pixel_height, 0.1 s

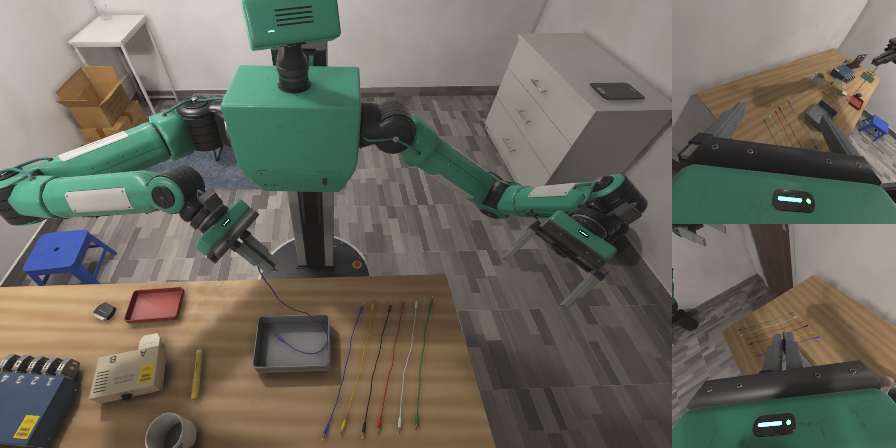R -125 516 328, 73 56 -39, -46 -1 -89, 7. L 372 520 301, -72 41 -56, -65 -11 75, 110. Camera 923, 0 77 64, 100 0 0

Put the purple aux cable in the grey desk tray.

R269278378501490501493 L537277403500500500500
